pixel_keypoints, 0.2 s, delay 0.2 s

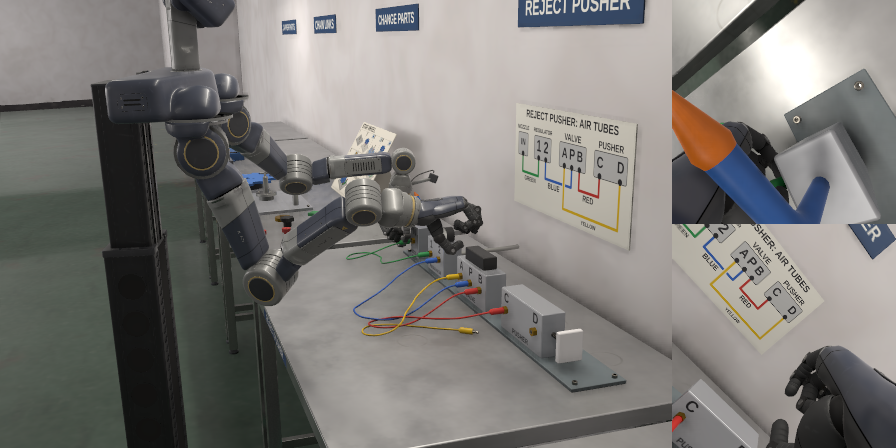R 260 34 1418, 65 73 22, 71 -68 17, 14, tips 17 26 106, 17 67 107, 6 44 75, -10 40 66, -22 39 59. L 192 62 2053, 17 93 -33, 36 -37 -86, 0, tips 13 -37 105, 19 -57 107, 6 -45 62, -10 -43 56, -22 -42 50. Base. Camera 631, -4 -97 -25

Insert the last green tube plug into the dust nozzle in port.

R596456500628534500640516500t500500499i500500500m500500500r500500500l500500500 L564470501575528501572531501t507478485i505522483m500501501r500500501l501500500 B500500500
